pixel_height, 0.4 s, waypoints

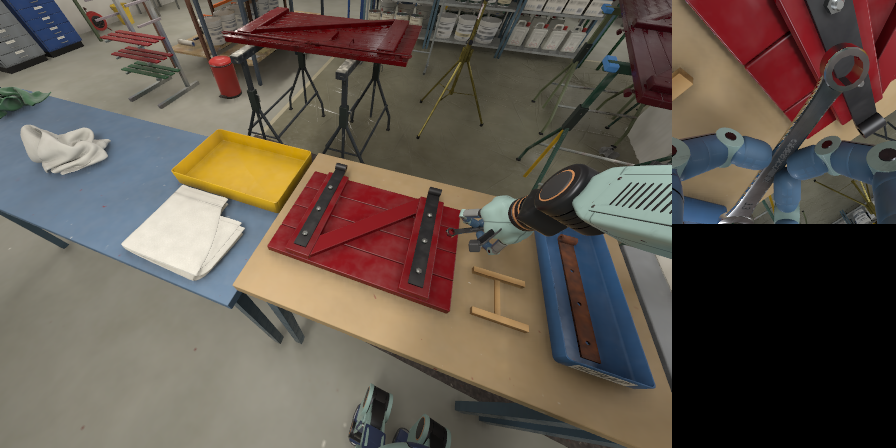R 333 466 325, 2 89 45, -10 -44 89, 10, tips 0 -18 132, 8 7 130, -8 7 130. Base. Camera 582, 0 81 58, 100 0 0

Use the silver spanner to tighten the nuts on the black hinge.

R505260098489432490490t500504498i500497499m501497498 B500500500
